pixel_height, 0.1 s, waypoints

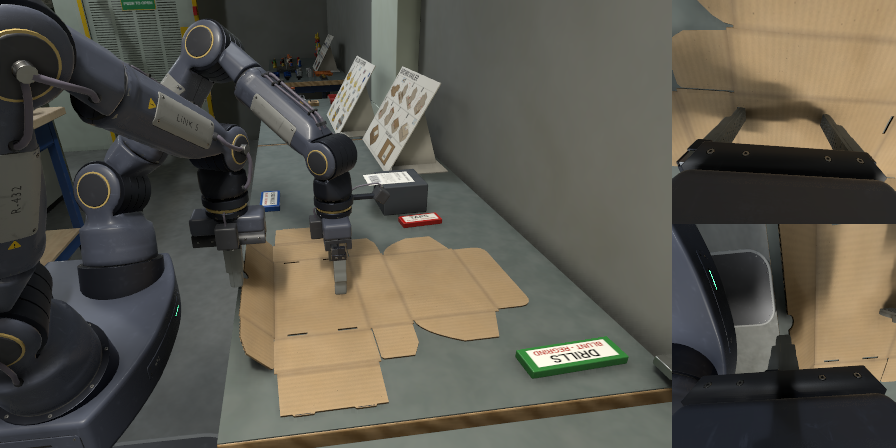R -178 398 628, -1 100 0, 99 1 11, 0. L -13 447 725, 1 100 0, 11 0 -99, 109. Base. Camera 462, -1 43 90, 100 3 0

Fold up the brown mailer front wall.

R254278072500501499500 L334276000500501501501 B500500500
